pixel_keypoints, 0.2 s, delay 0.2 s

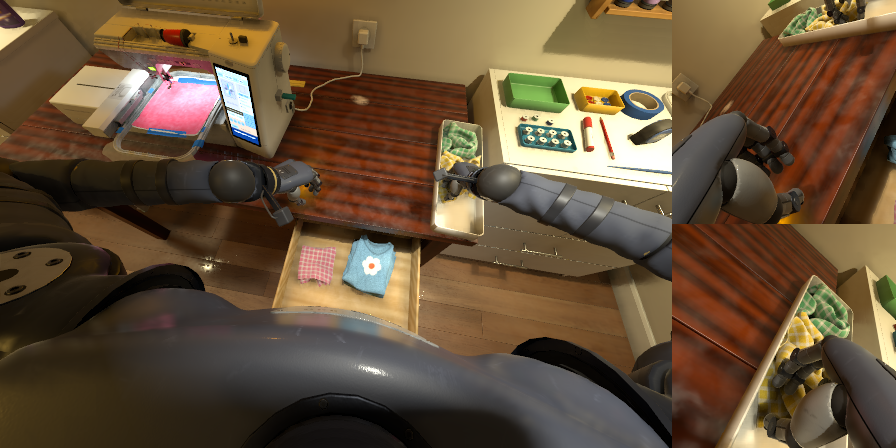R 323 -95 664, 1 40 91, 22 -89 39, 27, tips 15 26 124, 24 68 125, 6 68 125, -10 40 66, -22 39 60. L -71 -72 587, 11 32 94, -70 70 -16, 24, tips 15 -27 125, 21 -67 126, 4 -66 126, -12 -66 122, -28 -69 109. Base. Camera 802, 0 -42 -91

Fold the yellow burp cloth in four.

R629416524608466518608441523t500499500i500500500m500500500r500500500l500500500 L458418500464467499478447501t500500500m500499500r500500500l500500501 B500500500
